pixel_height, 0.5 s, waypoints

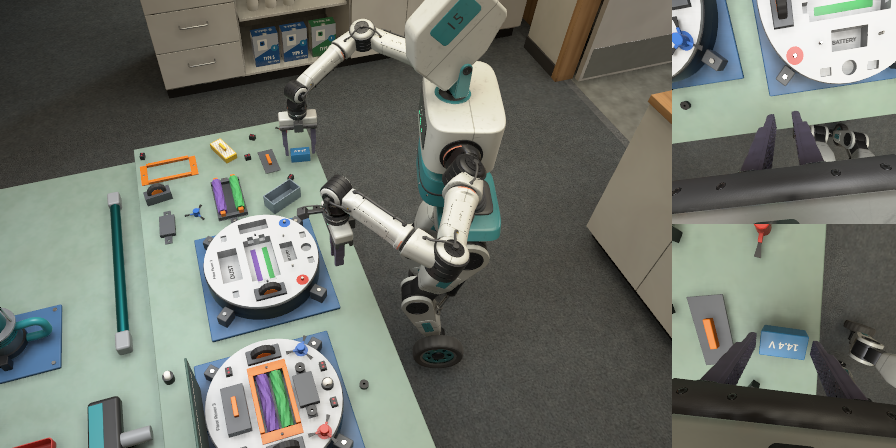R -141 1399 1518, 0 100 0, 99 0 12, 84. L -6 1232 915, 0 100 0, -29 0 96, 25. Base. Camera 1440, -1 77 64, 100 1 0

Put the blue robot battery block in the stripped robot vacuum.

R299148048500500500476 L336255208500500500500
